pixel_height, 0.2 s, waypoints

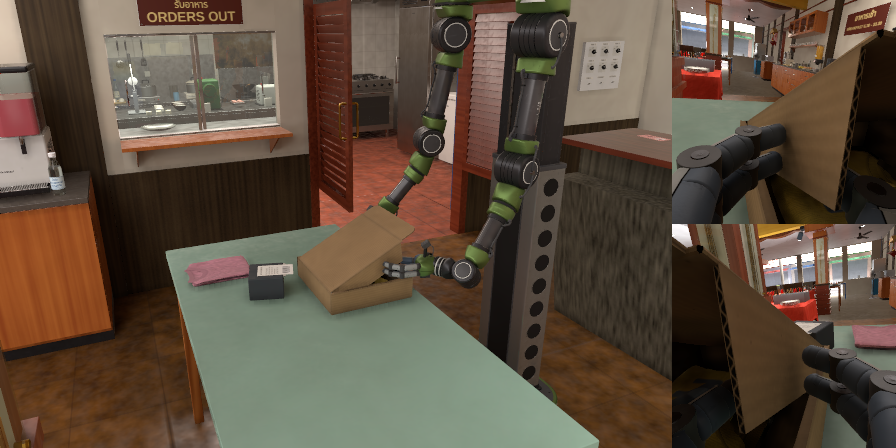R 32 686 1760, -75 -2 -67, -67 2 75, 27, tips 0 -22 145, 12 22 147, -12 22 146. L 143 685 1496, -100 -1 -6, -6 -4 100, 0, tips 0 10 145, 12 -6 146, -12 -7 146. Base. Camera 805, -1 34 94, 100 2 0

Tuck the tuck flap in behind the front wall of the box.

R348235119500500500499t500500500i500500500 L387265120500500500500t500492496i500506499m500509496 B500500500
